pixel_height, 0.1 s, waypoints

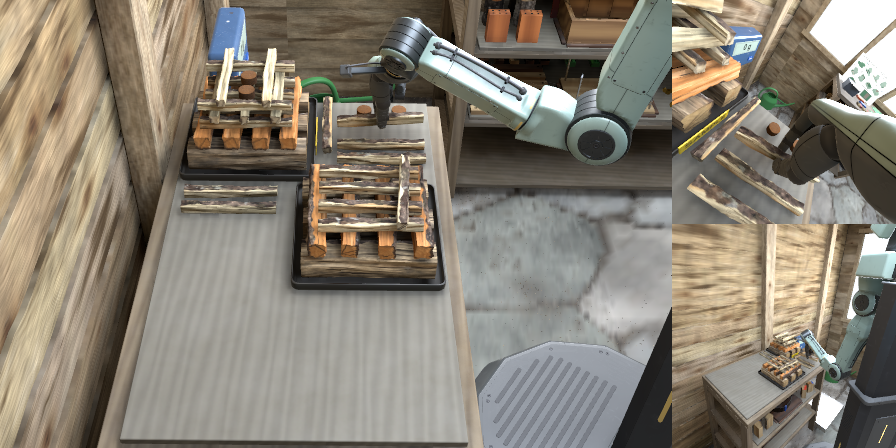R 94 953 1316, 0 100 0, -5 0 100, 3, tips 19 39 148, 21 71 150, 8 52 81, -13 48 73. Base. Camera 1015, 1 69 73, 100 -1 0

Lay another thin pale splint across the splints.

R379105113500466500497t501511497i502488497m500500496r500502496
